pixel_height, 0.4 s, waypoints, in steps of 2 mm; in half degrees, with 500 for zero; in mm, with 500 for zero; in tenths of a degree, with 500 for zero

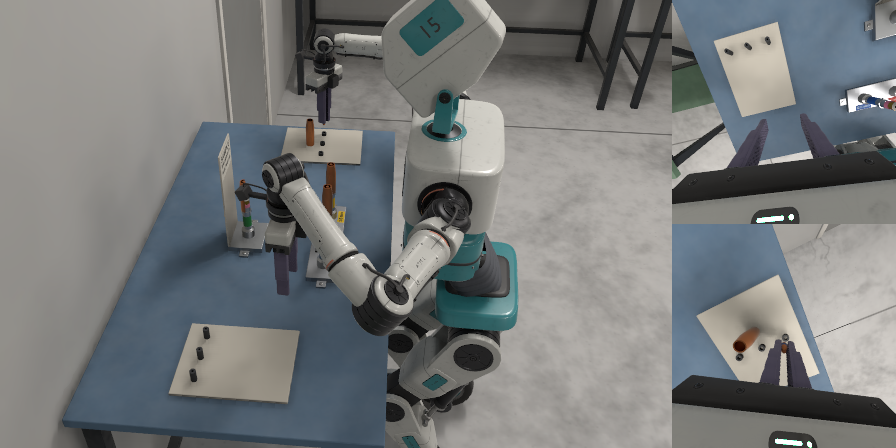R -26 1095 1927, 0 100 0, 59 0 80, 11. L -90 961 1035, 0 100 0, 18 0 98, 61. Base. Camera 2008, 1 62 78, 100 -1 0

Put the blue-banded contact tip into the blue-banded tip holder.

R323105494500485500489 L287276524 B500500500
